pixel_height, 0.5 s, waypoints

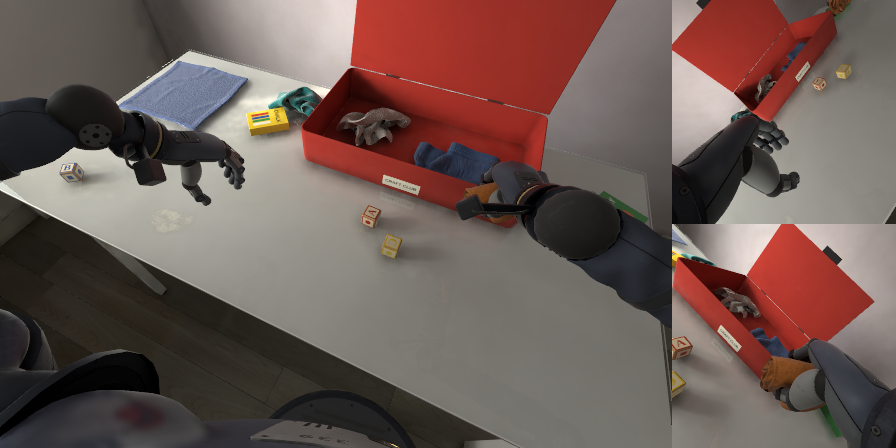R 260 438 349, 4 96 27, 13 -27 95, 15, tips 14 34 124, 21 63 126, 4 64 125, -13 59 122, -27 61 109. L -205 432 375, 0 100 0, -74 0 -67, 44, tips 15 -17 124, 21 -77 125, 4 -76 125, -13 -77 121, -28 -79 109. Base. Head 15 55. Camera 600, 0 82 57, 100 0 0

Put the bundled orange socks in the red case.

R484203161500500500485t501503499i500497499m500499500r500499500l499499500 L220189168500500500501t500500500i500500500m500500500r500500500l500500500 B508500514
